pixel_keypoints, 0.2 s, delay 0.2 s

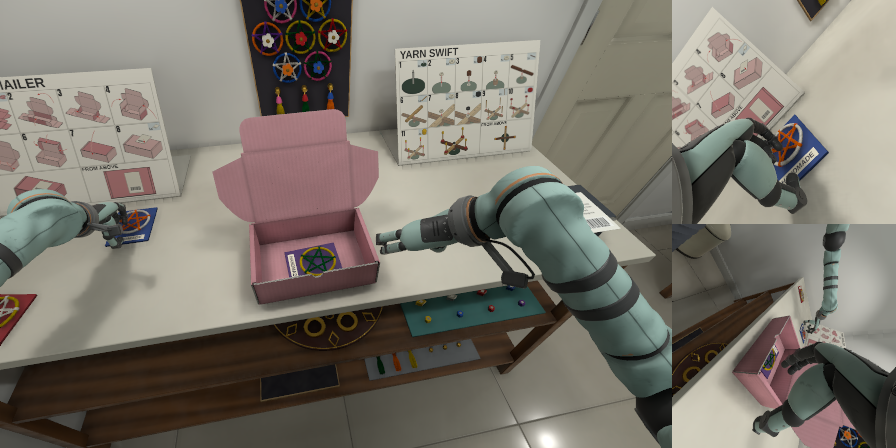R 120 38 518, -1 24 97, -100 2 -1, 70, tips 12 -2 104, 18 81 106, 3 80 105. L -467 20 695, -2 61 79, 20 78 -59, 22, tips 13 -15 90, 14 -63 91, 5 -36 63. Base. Head 0 35. Camera 1317, 0 -70 -72

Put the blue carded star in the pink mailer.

R593509500597532500546534500t500500500i500500500m500500500 L265473535293537529297511533t500500500i500500500m500500500 B500500500
